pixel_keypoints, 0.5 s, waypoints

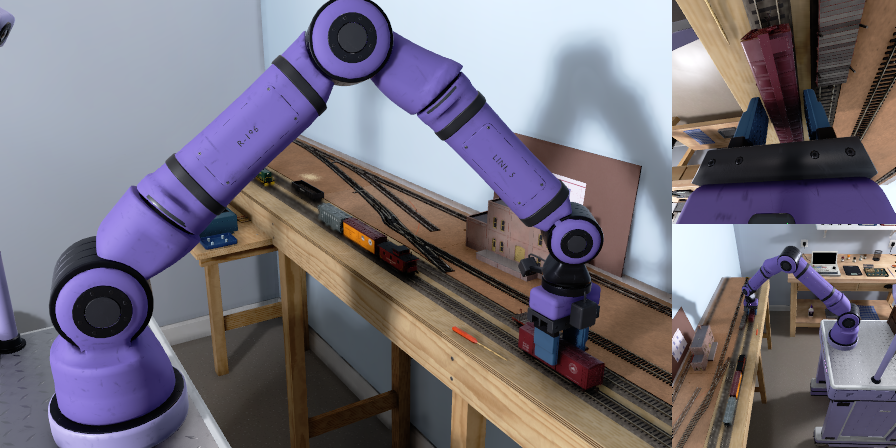R 343 189 1046, 3 93 35, 88 -19 43, 46. Camera 590, -3 -94 -34

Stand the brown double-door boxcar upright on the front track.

R727512472
